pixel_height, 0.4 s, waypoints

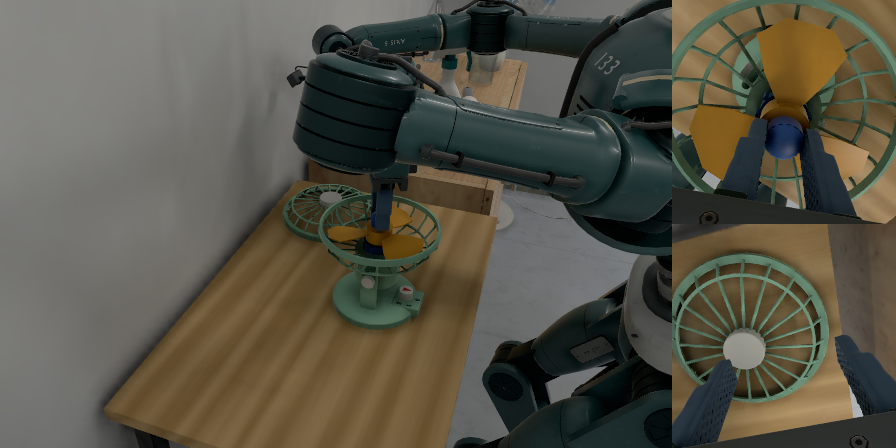R -3 516 1027, 0 100 0, 34 0 94, 74. L 71 468 723, 0 100 0, -10 0 99, 26. Base. Camera 633, 1 56 83, 100 -1 0

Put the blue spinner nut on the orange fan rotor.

R331150118 L381215163500604499474 B499500500
